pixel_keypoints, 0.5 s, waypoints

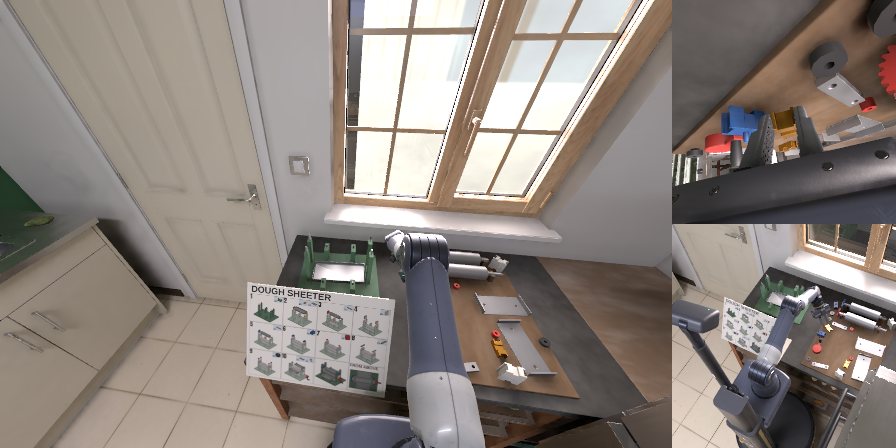R 342 255 884, 51 85 14, 62 -48 62, 25. Base. Camera 798, 0 -79 -61

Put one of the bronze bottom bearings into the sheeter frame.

R567523427581564445582555441 B500500500
